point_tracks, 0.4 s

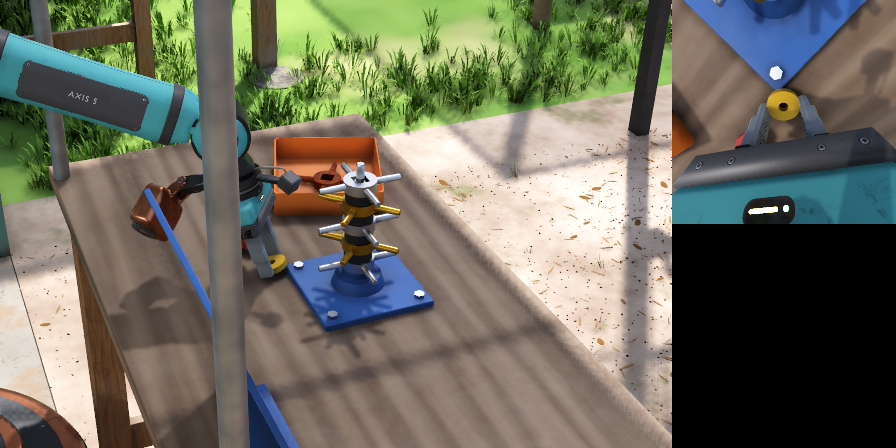R -101 55 1696, 28 84 45, -19 51 -84, 40. Camera 951, 1 -85 -52
0: (242.6, 191.4, 1.641)
1: (272.8, 248.9, 1.721)
2: (263.4, 270.3, 1.670)

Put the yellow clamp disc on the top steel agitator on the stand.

0: (242.3, 183.4, 1.634)
1: (272.0, 243.1, 1.709)
2: (263.6, 261.3, 1.666)
